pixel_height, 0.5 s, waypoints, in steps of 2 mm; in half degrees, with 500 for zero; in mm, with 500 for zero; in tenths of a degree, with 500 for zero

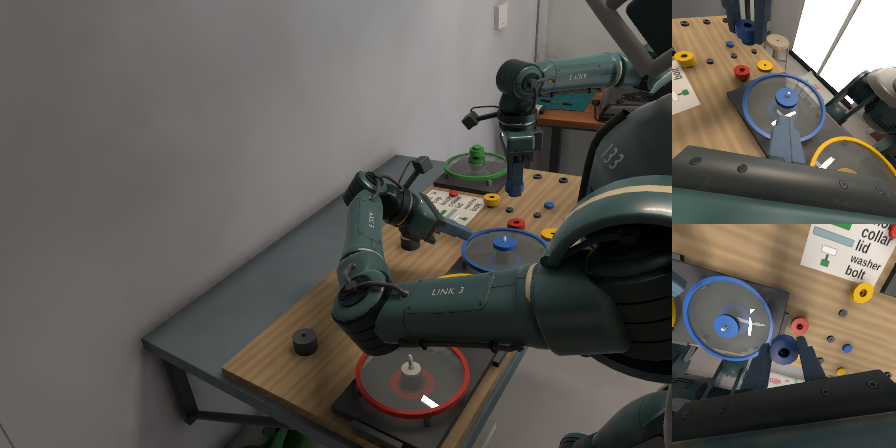R 293 485 969, 0 100 0, 13 -1 99, 34. L 174 520 869, 83 54 13, 16 0 -99, 0. Base. Camera 1478, -6 48 88, 99 12 0

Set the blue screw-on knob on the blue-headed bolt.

R505213491500464500466 L463231479 B500500500
